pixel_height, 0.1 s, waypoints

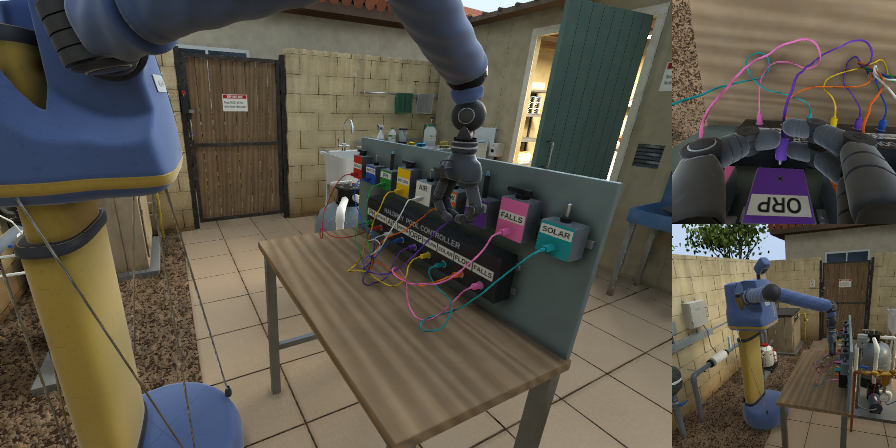R 316 279 837, 2 100 1, -43 -1 90, 3, tips 0 -15 158, 15 8 160, -15 13 161. Base. Camera 550, 1 33 94, 100 -2 0

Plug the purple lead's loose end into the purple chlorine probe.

R458221266499494501497t500519488i500484490m500481489 B500500500
